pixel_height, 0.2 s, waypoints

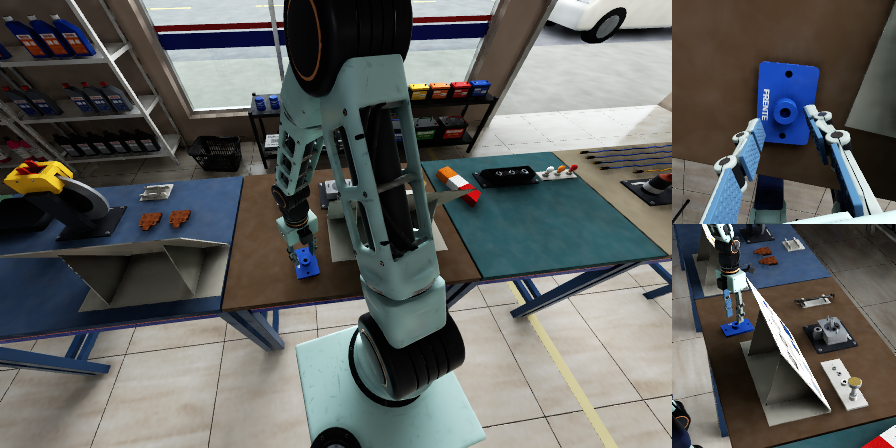R -104 658 382, 0 100 -1, 81 1 58, 50. Camera 726, 0 79 61, 100 0 0

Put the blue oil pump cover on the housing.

R303254067500500500500
